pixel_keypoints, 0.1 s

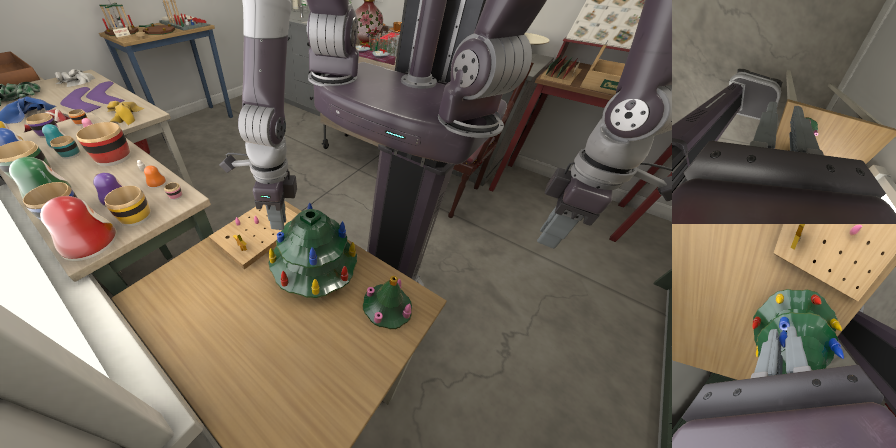R -127 -7 663, -1 72 70, 7 -69 72, 12. L 377 18 527, -2 70 71, -57 58 -59, 22. Base. Camera 1429, 1 -71 -70

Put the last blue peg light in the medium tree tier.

R434429505440501508443490501 L755431500 B500500500
